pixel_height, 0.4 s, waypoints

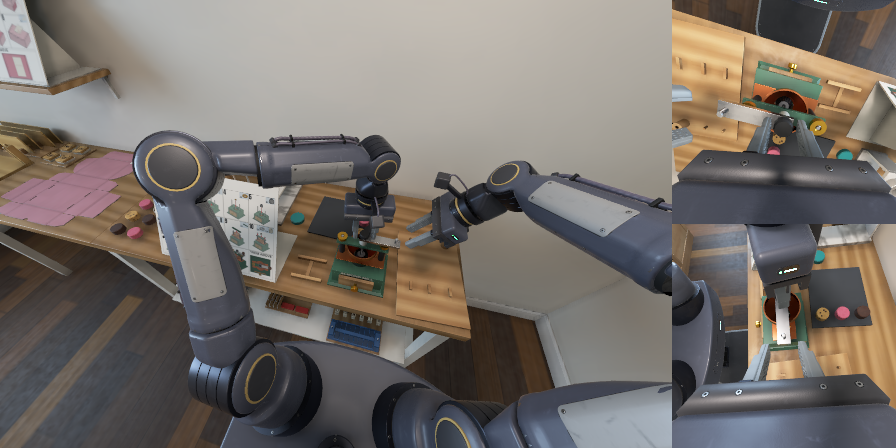R 185 435 331, -56 82 15, 25 -1 97, 40. L 74 464 360, -1 100 -1, -100 -1 7, 36. Base. Camera 658, 0 76 65, 100 0 0

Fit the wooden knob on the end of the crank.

R445247238495510487500 L359215243
